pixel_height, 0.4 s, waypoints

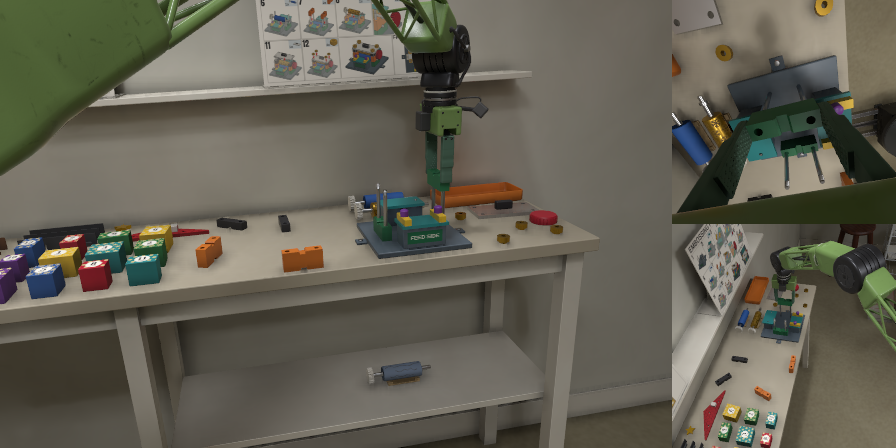R 196 253 1043, -1 100 0, 17 0 -98, 73. Base. Camera 382, -2 32 95, 100 5 0

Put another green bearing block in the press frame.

R437192091500500500490 B500500500
